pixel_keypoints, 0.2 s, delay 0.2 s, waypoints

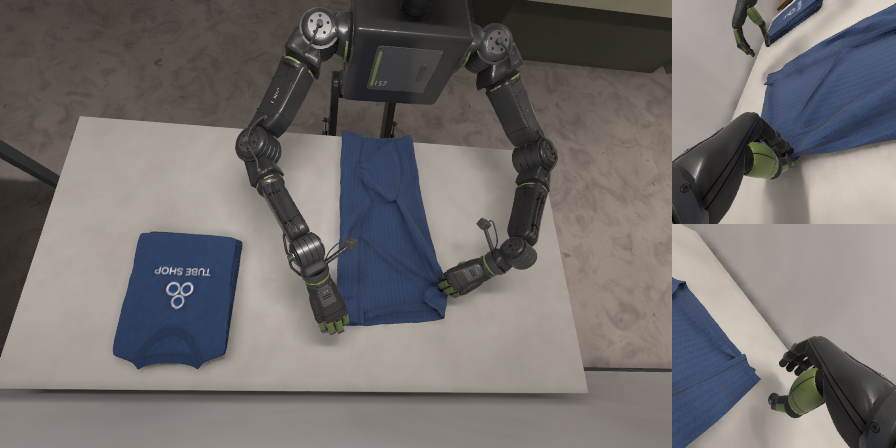R -3 228 814, 0 48 88, 45 78 -43, 44, tips 15 18 124, 21 76 125, 4 76 125, -13 77 122, -27 79 109. L 325 161 933, -13 32 94, 89 -38 25, 1, tips 15 -38 125, 21 -53 126, 4 -55 125, -13 -55 123, -29 -57 111. Base. Camera 1740, 10 -31 -95

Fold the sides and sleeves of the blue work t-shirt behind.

R499611500492611502504647498t500500500i500501500m500500500r500500500l500500500 L629568500616573505599585495t500519499i500479499m500480500r501480499l502480499 B500500500
